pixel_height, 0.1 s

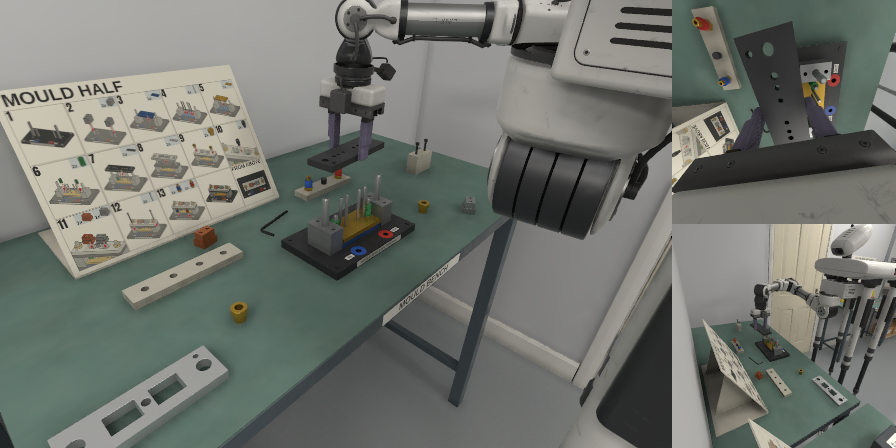R 34 265 734, -1 100 1, 81 1 -59, 56. Base. Camera 418, 2 51 86, 100 -4 0

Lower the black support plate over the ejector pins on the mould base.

R339152152499512500490 B500500500
